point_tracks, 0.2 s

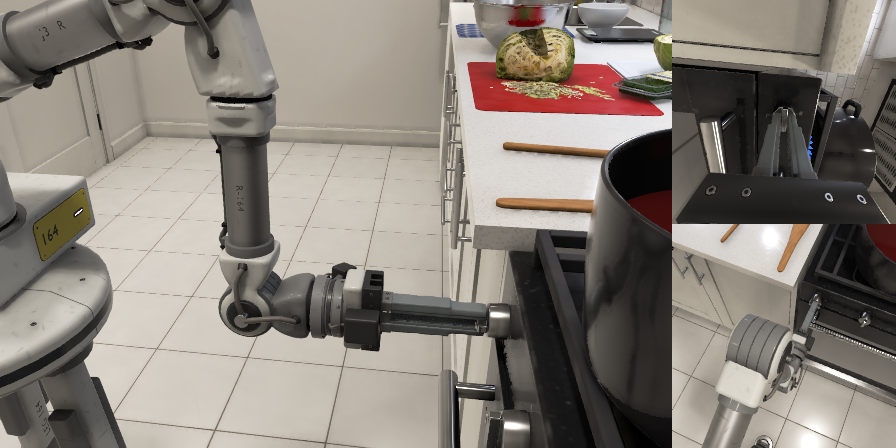R 147 101 627, 99 6 -15, -1 -89 -46, 9. Camera 1209, -1 -89 -45
0: (360.7, 308.8, 0.645)
1: (471.4, 329.1, 0.634)
2: (474.0, 306.9, 0.621)

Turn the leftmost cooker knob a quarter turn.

0: (360.4, 308.0, 0.645)
1: (471.5, 324.5, 0.632)
2: (473.2, 309.1, 0.623)
